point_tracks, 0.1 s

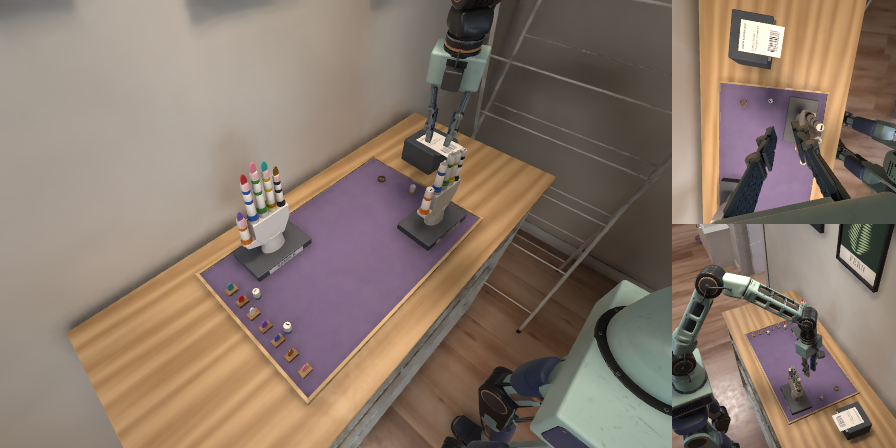R 228 -198 734, 3 61 79, 92 30 -27, 28. Base. Camera 658, 0 -66 -75
0: (452.3, 80.7, 0.640)
1: (427.9, 130.1, 0.741)
2: (449.9, 135.1, 0.728)
base: (0.000, 0.000, 0.000)

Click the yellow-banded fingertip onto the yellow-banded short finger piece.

0: (442.8, 98.8, 0.689)
1: (419.9, 144.2, 0.787)
2: (440.9, 147.1, 0.779)
